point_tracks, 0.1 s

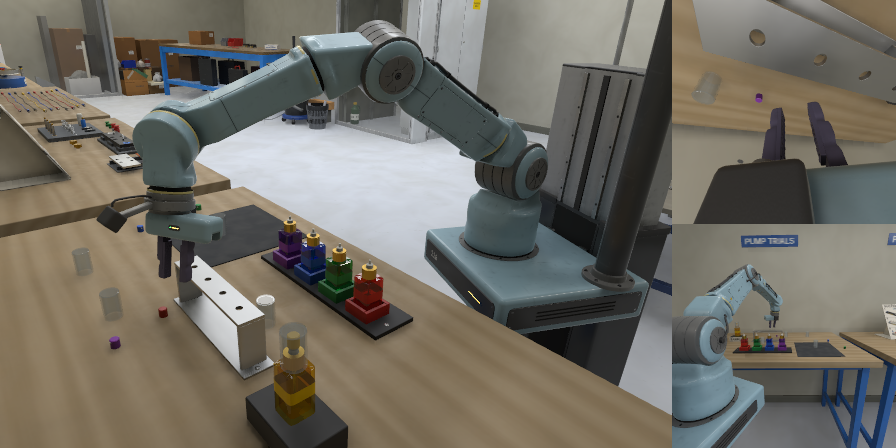R -247 67 693, -9 98 18, 94 14 -30, 24. Base. Camera 448, 2 -92 -40
0: (169.4, 187.6, 0.672)
1: (154.8, 266.2, 0.700)
2: (180.1, 271.2, 0.687)
base: (0.000, 0.000, 0.000)

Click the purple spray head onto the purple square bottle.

0: (142.7, 208.1, 0.669)
1: (123.3, 284.8, 0.696)
2: (143.5, 293.3, 0.675)
